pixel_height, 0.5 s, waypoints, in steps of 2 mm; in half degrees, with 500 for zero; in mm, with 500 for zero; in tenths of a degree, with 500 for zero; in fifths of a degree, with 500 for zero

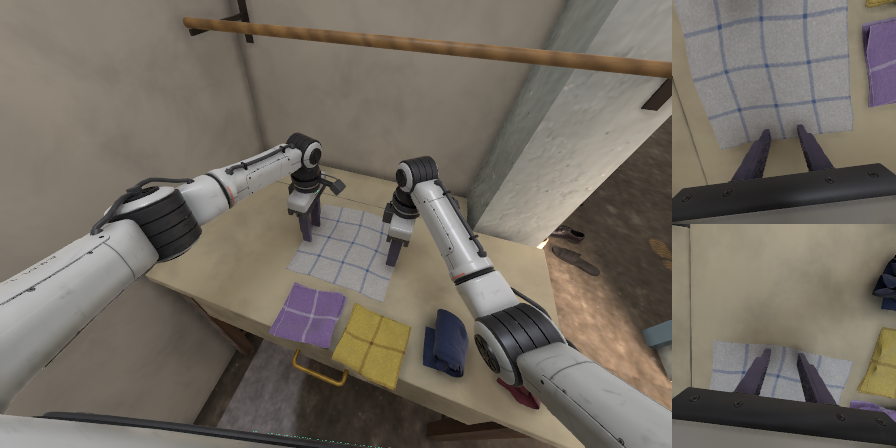R 153 554 384, 0 100 0, -35 0 -94, 49. L -69 554 465, 0 100 1, -35 0 -94, 49. Base. Head 6 49. Camera 1356, 0 75 66, 100 0 0

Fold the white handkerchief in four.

R392254396500500501500 L311231395500500500500 B500500500
